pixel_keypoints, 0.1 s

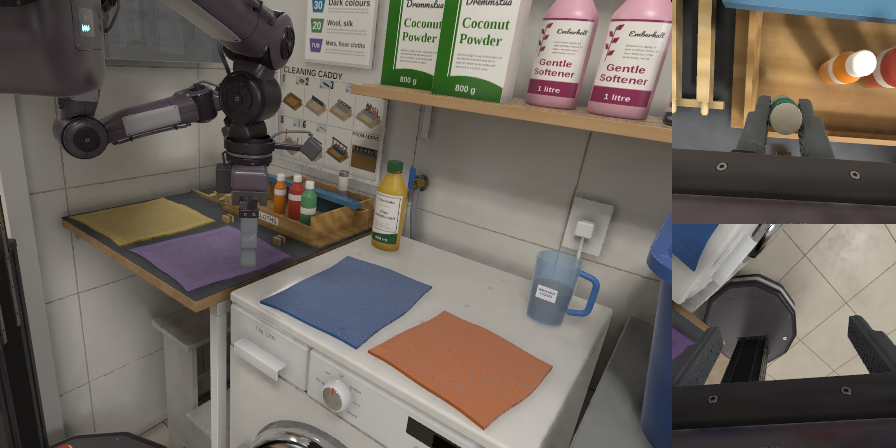R -131 25 700, -9 93 35, 19 36 -91, 110. L -237 -162 1329, 16 78 60, 77 28 -57, 23. Base. Camera 1321, 8 -93 -35

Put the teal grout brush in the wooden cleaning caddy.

R413405500411500500412551500 L406337494423397496414394493 B500500500
